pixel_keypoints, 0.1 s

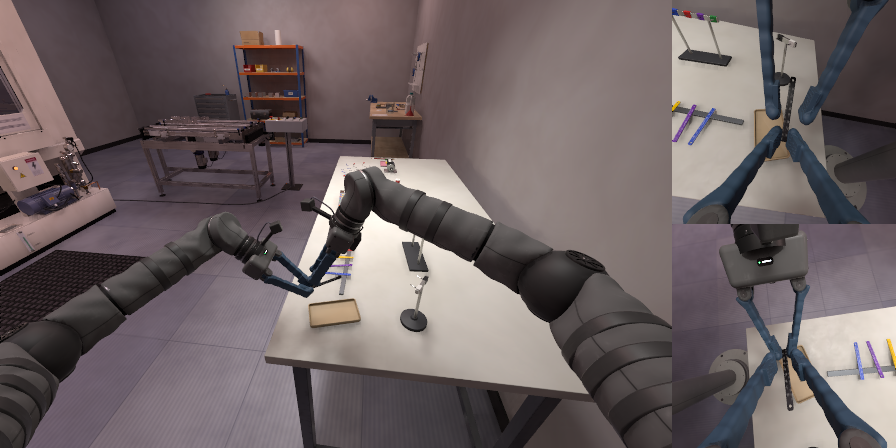R -49 122 649, -43 76 49, 10 -50 86, 22. L -72 162 676, 78 57 24, -10 50 -86, 8. Camera 601, 0 -86 -51

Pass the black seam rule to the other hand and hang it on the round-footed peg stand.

R504527513482588515484573505 L431556500470598505472590495
